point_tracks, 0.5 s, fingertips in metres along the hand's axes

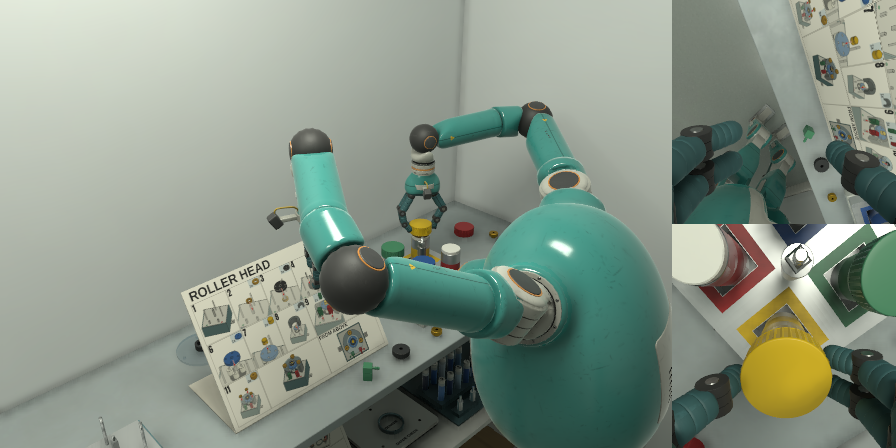R 223 0 1750, 2 90 44, -99 6 -8, 49, tips 0 -33 145, 12 33 146, -12 34 147. L -35 85 1221, 3 89 46, -30 -43 85, 56, tips 0 37 145, 12 -36 146, -12 -36 146. Base. Camera 979, -4 -89 -46
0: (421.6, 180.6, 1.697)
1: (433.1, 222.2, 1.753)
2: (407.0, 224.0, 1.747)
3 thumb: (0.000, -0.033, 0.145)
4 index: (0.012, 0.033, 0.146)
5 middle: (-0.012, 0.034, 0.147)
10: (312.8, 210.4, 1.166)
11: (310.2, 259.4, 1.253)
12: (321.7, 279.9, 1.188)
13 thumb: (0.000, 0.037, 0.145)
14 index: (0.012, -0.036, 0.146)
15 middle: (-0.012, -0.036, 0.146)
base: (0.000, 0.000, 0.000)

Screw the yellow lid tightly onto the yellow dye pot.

0: (421.3, 188.1, 1.707)
1: (430.0, 229.3, 1.762)
2: (409.7, 230.7, 1.758)
3 thumb: (0.000, -0.014, 0.140)
4 index: (0.012, 0.017, 0.143)
5 middle: (-0.012, 0.017, 0.143)
13 thumb: (0.000, 0.038, 0.145)
